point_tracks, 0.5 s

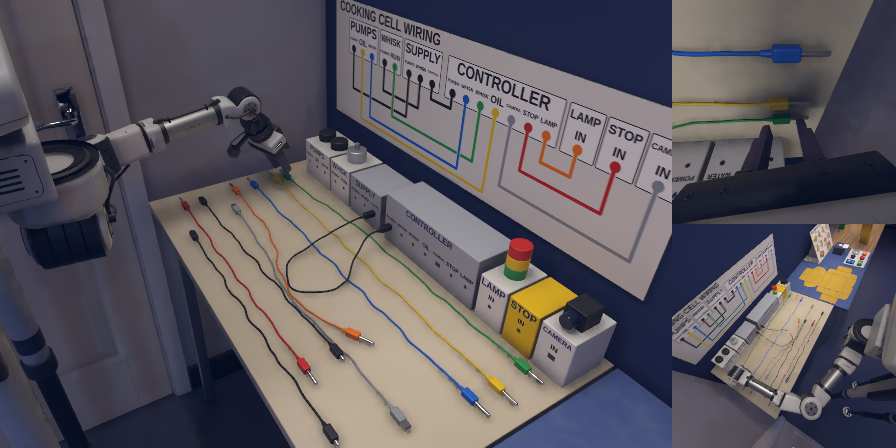R -146 -156 1438, 32 57 76, -72 -38 58, 34. Base. Camera 715, 0 -83 -56
0: (261.3, 133.3, 1.347)
1: (286.9, 167.8, 1.423)
2: (273.7, 161.4, 1.454)
base: (0.000, 0.000, 0.000)

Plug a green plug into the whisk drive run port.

0: (267.4, 129.7, 1.331)
1: (287.8, 162.1, 1.422)
2: (273.0, 159.7, 1.436)
